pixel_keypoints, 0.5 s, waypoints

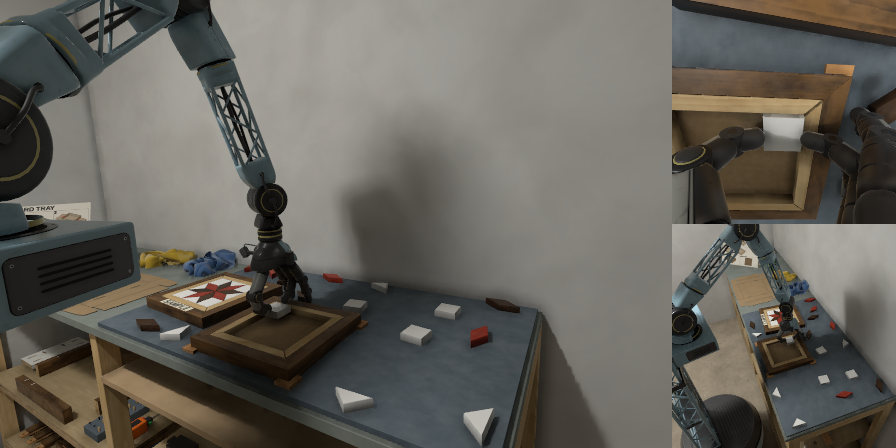R -151 211 966, 6 98 19, 54 -19 82, 42, tips 0 -35 158, 30 95 176, 0 30 160, -30 95 176. Base. Camera 420, -4 -98 -17

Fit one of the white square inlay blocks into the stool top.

R436556501431632498449616505t500499502m500501500r500500500 B500500500
